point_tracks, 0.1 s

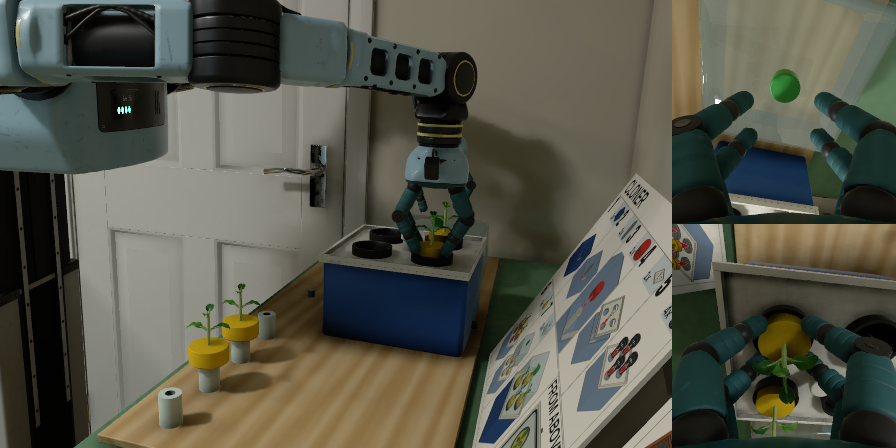R 133 25 841, -3 97 22, -97 -8 22, 26, tips 19 -21 131, 19 21 131, -19 22 131, -19 -21 131. L 197 -39 1144, -2 98 22, 100 4 -7, 49, tips 18 32 131, 19 -33 131, -19 -33 131, -19 33 131. Base. Camera 1219, 3 -97 -22
0: (437.0, 154.2, 0.814)
1: (448.1, 242.2, 0.836)
2: (414.7, 239.3, 0.846)
3: (0.019, -0.021, 0.131)
4: (0.019, 0.021, 0.131)
5: (-0.019, 0.022, 0.131)
6: (-0.019, -0.021, 0.131)
10: (443.5, 138.4, 1.118)
11: (457.9, 203.2, 1.142)
12: (421.1, 201.7, 1.147)
13: (0.018, 0.032, 0.131)
14: (0.019, -0.033, 0.131)
15: (-0.019, -0.033, 0.131)
16: (-0.019, 0.033, 0.131)
base: (0.000, 0.000, 0.000)

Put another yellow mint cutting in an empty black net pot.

0: (437.5, 151.7, 0.814)
1: (448.9, 239.8, 0.836)
2: (414.7, 236.9, 0.846)
3: (0.019, -0.023, 0.131)
4: (0.019, 0.023, 0.131)
5: (-0.019, 0.024, 0.131)
6: (-0.019, -0.023, 0.131)
10: (443.5, 138.4, 1.118)
11: (457.9, 203.1, 1.142)
12: (421.1, 201.7, 1.147)
15: (-0.019, -0.032, 0.131)
